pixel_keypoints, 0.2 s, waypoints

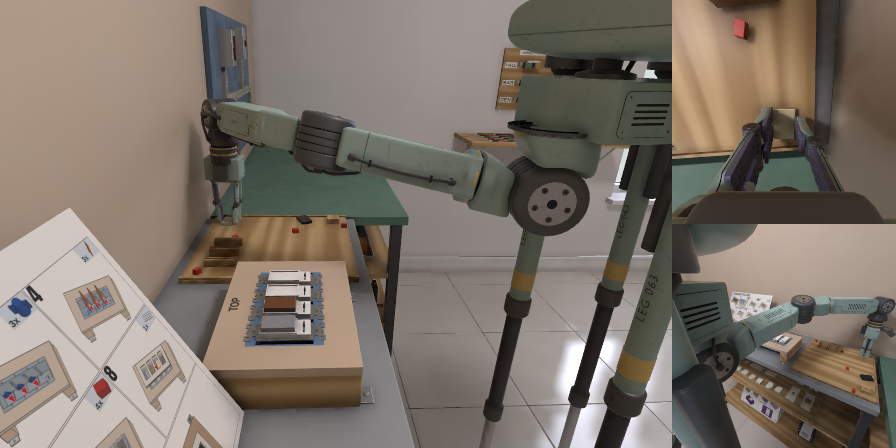R -269 -24 1060, -3 93 37, -100 -4 2, 27. Base. Camera 405, 2 -93 -37

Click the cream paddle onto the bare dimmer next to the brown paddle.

R392397443402472442387470448 B500499500
